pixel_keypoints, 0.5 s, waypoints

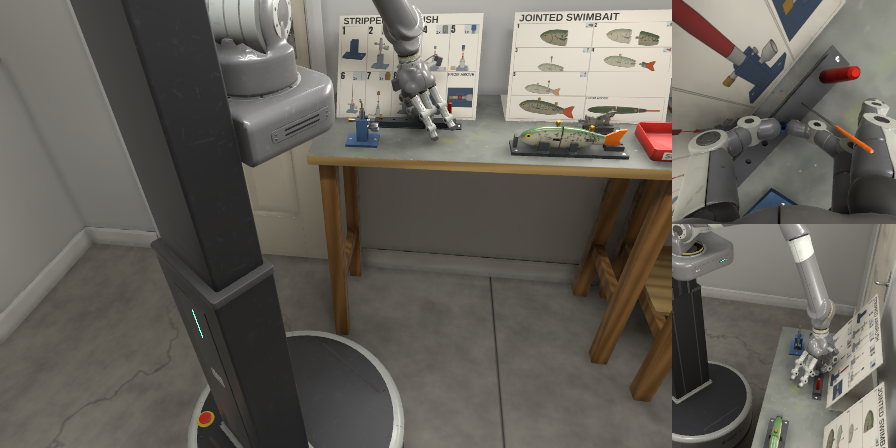R 248 -310 1384, 27 71 64, 46 49 -74, 6, tips 0 -17 158, 30 108 171, 0 13 160, -30 106 171. Base. Camera 1471, -7 -79 -62

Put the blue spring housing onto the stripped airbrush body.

R575264472578320474583322480t500502499i500503498m500496498r500499500 B500500500
